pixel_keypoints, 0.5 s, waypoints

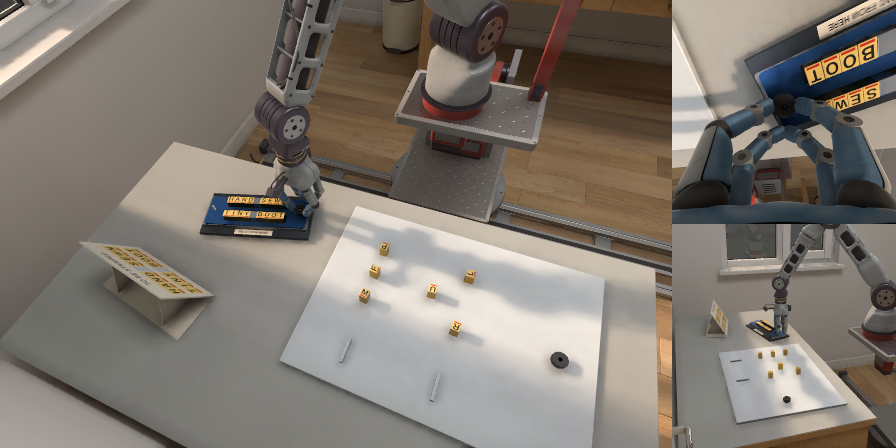R -74 -48 918, 9 57 82, -88 -35 33, 19, tips 18 -17 146, 18 19 146, -18 5 145, -18 -4 145. Camera 758, -8 -57 -82

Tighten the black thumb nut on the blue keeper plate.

R459415498472472500465464497t500528485i500459476m500464473r500536472
